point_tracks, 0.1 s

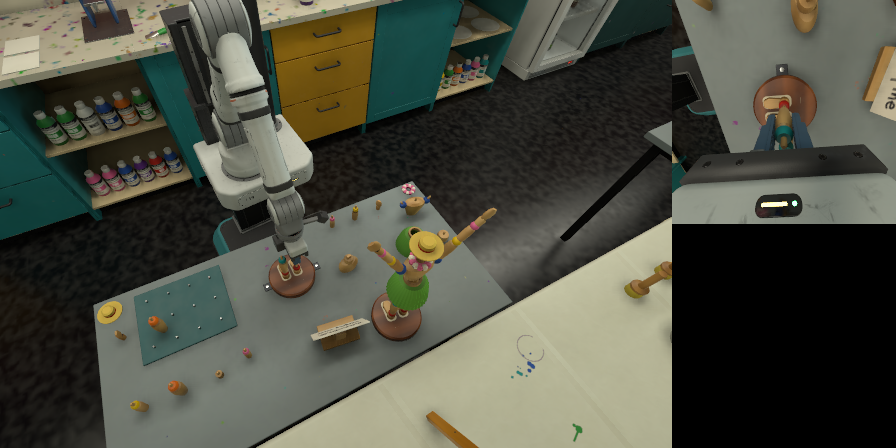R -116 89 948, -1 57 82, 45 74 -50, 22. Base. Camera 1662, 1 -57 -82
0: (289.3, 231.4, 0.850)
1: (290.6, 249.2, 0.959)
2: (296.4, 261.0, 0.938)
base: (0.000, 0.000, 0.000)

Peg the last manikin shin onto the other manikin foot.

0: (289.3, 233.4, 0.857)
1: (292.2, 254.0, 0.961)
2: (295.0, 259.6, 0.950)
